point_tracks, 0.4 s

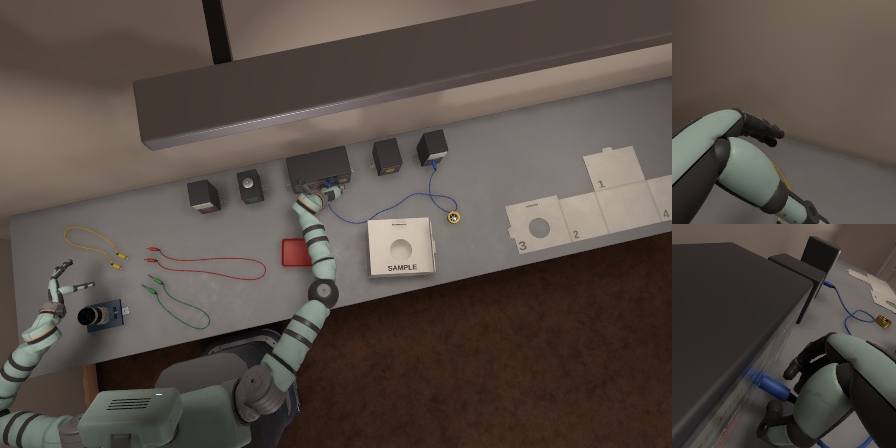R -19 -125 1525, -9 -22 97, 98 -21 5, 15, tips 14 20 91, 14 59 92, 5 37 62. L -773 150 1287, 52 -46 72, 75 65 -13, 81, tips 13 10 103, 18 -89 104, 3 -89 105. Base. Camera 1510, 0 -19 -98
0: (332.7, 193.1, 1.408)
1: (324.9, 189.2, 1.524)
2: (334.6, 187.1, 1.526)
3: (0.014, 0.020, 0.091)
4: (0.014, 0.059, 0.092)
5: (0.005, 0.037, 0.062)
10: (38.5, 295.7, 1.201)
11: (90.3, 283.8, 1.281)
12: (67.9, 261.6, 1.294)
13: (0.013, 0.010, 0.103)
14: (0.018, -0.089, 0.104)
15: (0.003, -0.089, 0.105)
base: (0.000, 0.000, 0.000)

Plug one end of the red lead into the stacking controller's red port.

0: (333.6, 196.3, 1.387)
1: (325.6, 192.1, 1.503)
2: (335.5, 189.9, 1.505)
3: (0.014, 0.019, 0.091)
4: (0.014, 0.060, 0.092)
5: (0.006, 0.037, 0.062)
10: (38.5, 295.8, 1.201)
11: (90.3, 283.8, 1.281)
12: (67.9, 261.6, 1.294)
